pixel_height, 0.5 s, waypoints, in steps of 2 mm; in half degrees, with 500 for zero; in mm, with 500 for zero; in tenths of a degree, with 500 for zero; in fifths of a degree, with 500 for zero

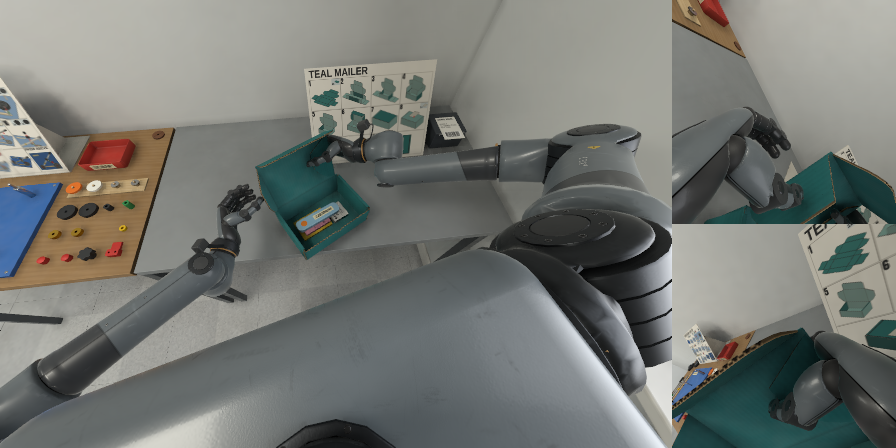R -76 487 458, -88 30 -37, -30 25 92, 25, tips 17 27 123, 26 70 125, 6 67 124, -14 65 121. L -221 491 334, 67 -8 74, 71 -23 -67, 46, tips 17 -16 123, 26 -78 125, 6 -78 124, -15 -78 121. Base. Head -20 63. Camera 1459, 0 89 45, 100 0 0

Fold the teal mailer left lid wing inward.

R309158486500500500499t499501500i500499500m500500500r500500500 L260190484500499500510t500505500i500495500m500495500r500495500 B500500500 E501500
